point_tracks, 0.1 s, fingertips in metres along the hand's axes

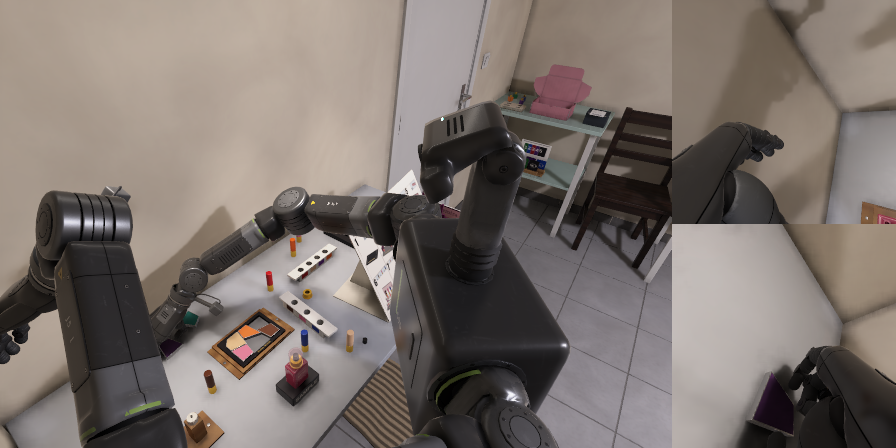R -447 321 1045, -23 70 68, -56 47 -68, 29, tips 16 17 107, 16 77 108, 6 43 74, -10 41 66, -21 39 59. L -367 154 527, -1 82 58, 100 -1 4, 96, tips 15 12 123, 21 -106 124, 4 -106 125, -13 -107 122, -28 -104 102. Base. Camera 1732, 1 -81 -58
0: (163.6, 319.8, 0.964)
1: (174.4, 337.9, 1.062)
2: (158.8, 350.4, 1.029)
3 thumb: (0.016, 0.017, 0.107)
4 index: (0.016, 0.077, 0.108)
5 middle: (0.006, 0.043, 0.074)
6 ring: (-0.010, 0.041, 0.066)
7 little: (-0.021, 0.039, 0.059)
10: (21.1, 271.0, 0.458)
11: (105.3, 336.9, 0.529)
12: (16.3, 338.8, 0.525)
13 thumb: (0.015, 0.012, 0.123)
14 index: (0.021, -0.106, 0.124)
15 middle: (0.004, -0.106, 0.125)
16 ring: (-0.013, -0.107, 0.122)
17 little: (-0.028, -0.104, 0.102)
base: (0.000, 0.000, 0.000)

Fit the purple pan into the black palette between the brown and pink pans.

0: (164.3, 322.3, 0.969)
1: (174.9, 340.0, 1.067)
2: (159.3, 352.6, 1.033)
3 thumb: (0.016, 0.016, 0.107)
10: (21.2, 270.8, 0.458)
11: (105.4, 336.7, 0.530)
12: (16.5, 338.6, 0.525)
